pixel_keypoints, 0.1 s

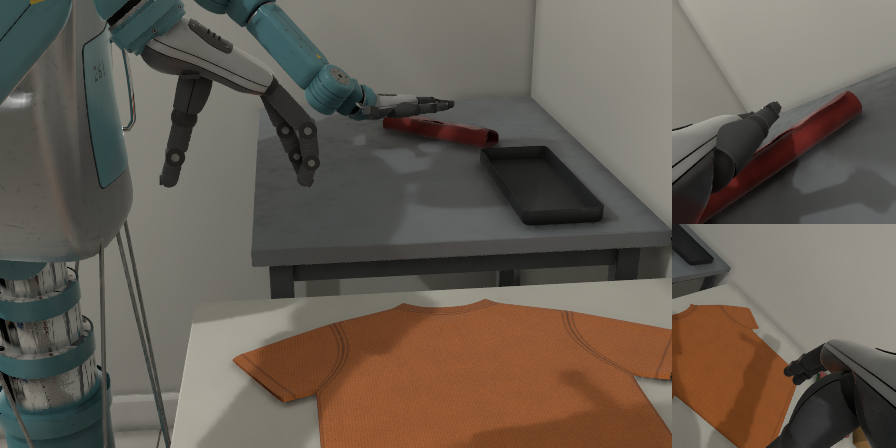R -87 -47 785, 3 92 38, 100 -5 6, 96, tips 15 -12 123, 21 106 124, 4 106 125. L 160 -150 1690, 49 78 39, -66 62 -42, 30, tips 55 -104 74, 27 -145 95, 4 -152 103. Base. Camera 1330, -3 -92 -38

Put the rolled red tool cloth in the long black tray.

R391216500 L574261495581360494599341499t500500501i500500500m500500500
